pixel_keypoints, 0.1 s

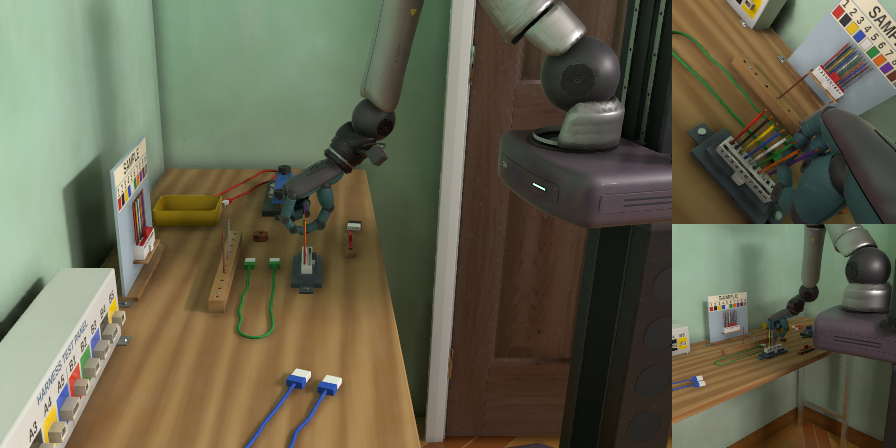R -58 19 1320, -10 94 33, -94 2 -33, 0, tips 17 40 106, 19 52 109, 7 45 63, -10 43 56, -22 42 51. Base. Camera 548, 1 -94 -35

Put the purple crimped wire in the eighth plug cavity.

R472417500t505523482i507474474m500500500r500500500l500500500 B500500500
